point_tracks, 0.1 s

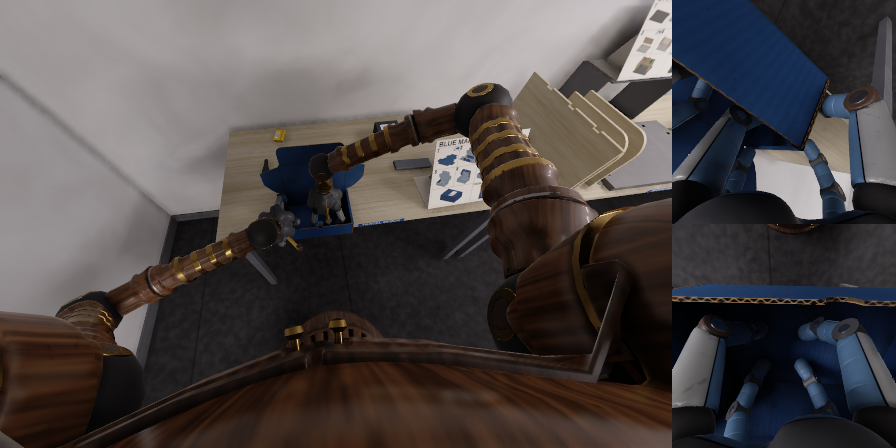R -38 -33 928, 2 49 87, -80 -52 31, 61, tips 0 -43 180, 38 1 178, -1 38 178, -41 -2 179. L -204 -16 886, -2 -15 99, 1 99 15, 108, tips 0 51 178, 21 -1 180, 2 -77 179, -52 0 178. Base. Camera 811, 0 -49 -87
0: (324.1, 197.9, 0.824)
1: (333.7, 220.0, 0.916)
2: (318.2, 210.1, 0.941)
3: (0.000, -0.043, 0.180)
4: (0.038, 0.001, 0.178)
5: (-0.001, 0.038, 0.178)
6: (-0.041, -0.002, 0.179)
10: (276.1, 223.4, 0.767)
11: (284.2, 234.7, 0.896)
12: (282.8, 202.7, 0.877)
13: (0.000, 0.051, 0.178)
14: (0.021, -0.001, 0.180)
15: (0.002, -0.077, 0.179)
16: (-0.052, 0.000, 0.178)
base: (0.000, 0.000, 0.000)

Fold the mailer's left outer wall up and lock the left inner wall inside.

0: (321.2, 200.7, 0.835)
1: (330.6, 222.4, 0.927)
2: (314.9, 212.3, 0.952)
3: (0.000, -0.040, 0.180)
4: (0.042, 0.004, 0.181)
5: (0.000, 0.043, 0.180)
6: (-0.041, -0.002, 0.180)
10: (271.9, 223.7, 0.770)
11: (280.0, 234.1, 0.896)
12: (278.7, 206.0, 0.883)
13: (0.000, 0.052, 0.179)
14: (0.009, 0.004, 0.176)
15: (-0.009, -0.060, 0.178)
16: (-0.053, 0.000, 0.178)
